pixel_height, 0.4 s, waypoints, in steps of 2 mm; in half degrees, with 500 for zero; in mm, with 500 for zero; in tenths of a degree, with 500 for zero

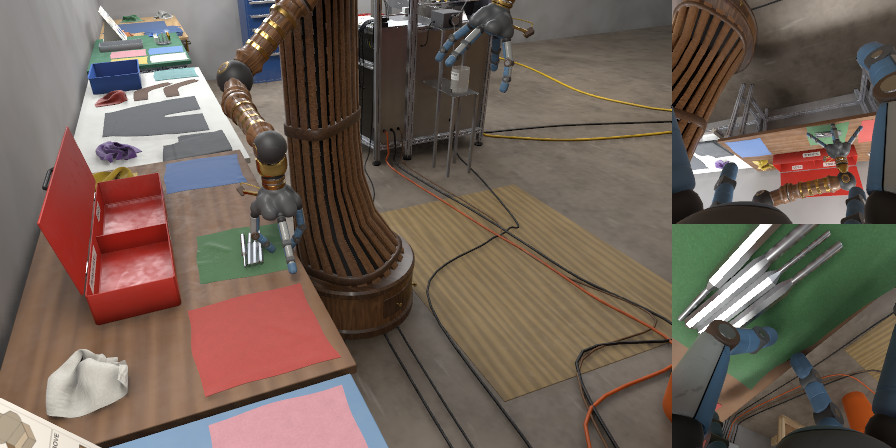R -174 730 1135, 0 100 0, 95 0 31, 29, tips 0 -24 179, 146 0 158, 0 24 179, -146 0 157. L 373 358 1444, -34 94 -1, 69 25 -68, 195, tips 0 110 179, 146 0 157, 0 -110 179, -146 0 157. Base. Camera 1599, -2 51 86, 100 3 0

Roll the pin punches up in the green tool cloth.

R283244433500500500501t500500500i500500500m500500500r500500500 L470070620500500500500t500500500i500500501r500500501 B500500500
